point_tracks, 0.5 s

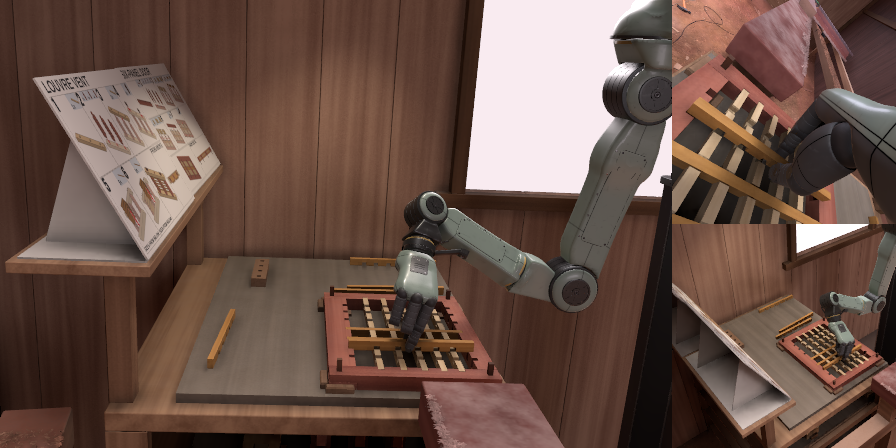R 139 220 1255, -24 96 17, -5 16 -99, 0, tips 20 41 149, 22 68 151, 8 53 85, -13 49 75. Base. Camera 592, 5 -97 -26
0: (424.8, 279.2, 1.235)
1: (407.9, 337.0, 1.265)
2: (408.5, 340.5, 1.246)
3: (0.020, 0.041, 0.149)
4: (0.022, 0.068, 0.151)
5: (0.008, 0.053, 0.085)
6: (-0.013, 0.049, 0.075)
base: (0.000, 0.000, 0.000)

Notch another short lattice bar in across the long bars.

0: (424.7, 280.6, 1.236)
1: (407.7, 338.3, 1.266)
2: (408.4, 341.8, 1.246)
3: (0.020, 0.045, 0.148)
4: (0.022, 0.064, 0.150)
